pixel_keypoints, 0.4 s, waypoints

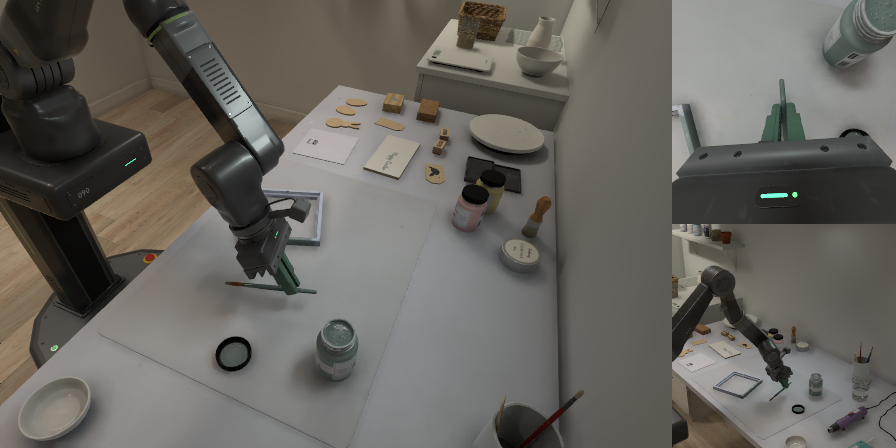R -78 104 679, 36 77 52, -14 60 -79, 7. Camera 590, 5 -74 -67

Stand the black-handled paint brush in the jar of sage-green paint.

R408466351475538323472551327
